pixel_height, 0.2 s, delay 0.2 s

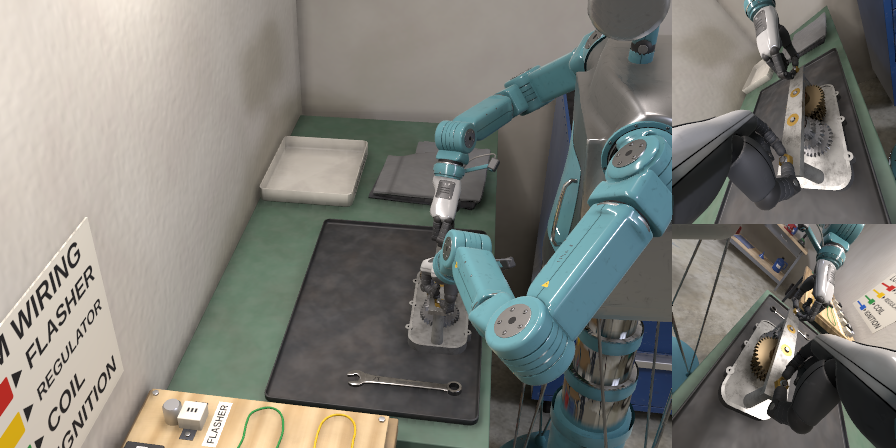R 205 979 1389, 0 100 0, -37 0 -93, 5, tips 18 32 106, 18 61 108, 7 44 69. L 169 980 1182, 0 100 -1, 40 -1 -92, 5, tips 17 -32 106, 18 -60 108, 7 -44 69. Base. Camera 1089, -1 56 83, 100 3 0

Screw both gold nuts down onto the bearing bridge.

R445241109499562501495t501507497i501492496m500500495 L437304109501582499495t501494497i501507497m500500495 B500500500
